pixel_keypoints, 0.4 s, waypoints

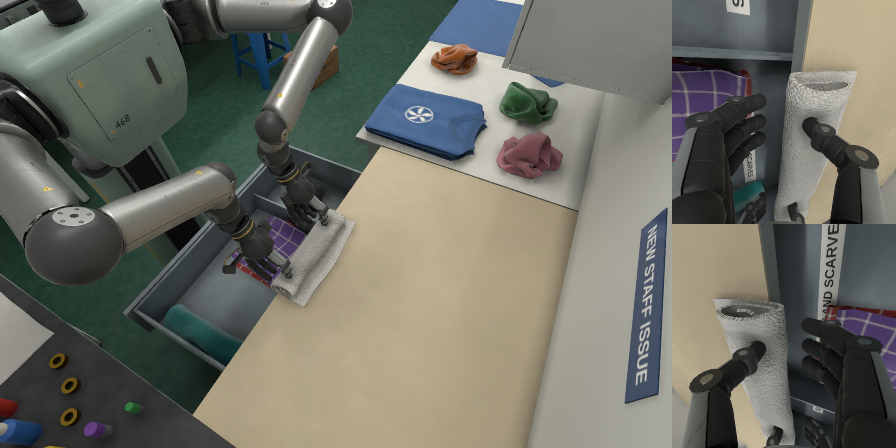R -143 118 899, 43 67 61, -76 -9 64, 37, tips 0 -28 145, 23 27 147, 0 26 146, -23 27 147. L -57 -12 989, 39 70 60, 78 9 -62, 38, tips 0 29 145, 23 -27 147, 0 -27 146, -23 -27 147. Base. Camera 1592, -4 -59 -81

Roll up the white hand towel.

R412525525449571507438569507t500503500i500500500m500500500r500500500 L455447525485495509474496508t500497499i500500500m500500500r500501500 B500500500
